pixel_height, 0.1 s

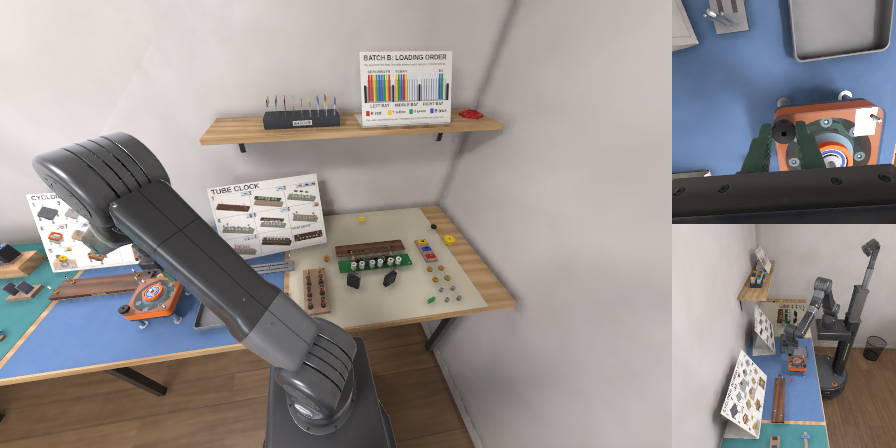R -529 610 444, 1 100 0, 13 0 -99, 26. Base. Head -9 41. Camera 723, 0 66 75, 100 0 0

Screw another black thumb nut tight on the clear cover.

R174273112500500500515 B500500500
